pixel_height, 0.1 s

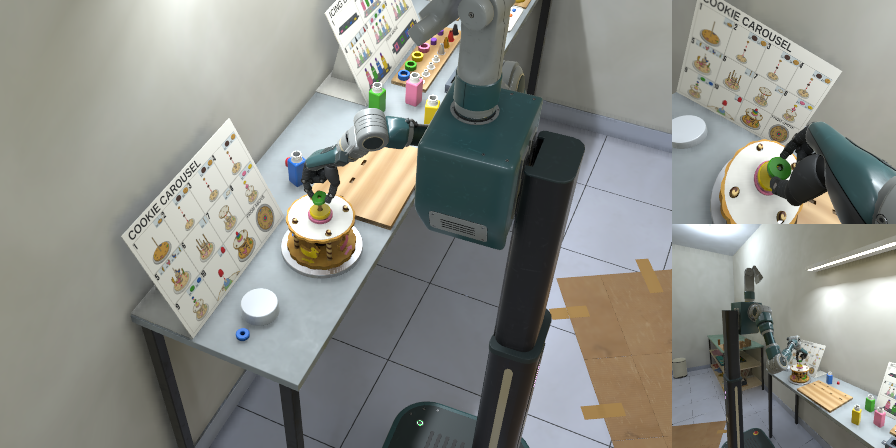R -69 1353 1408, -9 98 -18, -90 0 45, 16, tips 15 25 124, 16 67 125, 6 45 63, -10 43 56, -22 42 51. Base. Camera 1530, -2 72 70, 100 2 0

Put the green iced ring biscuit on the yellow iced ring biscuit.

R319195172500500500485t500507499i501493499m500500500r500500500l500500500
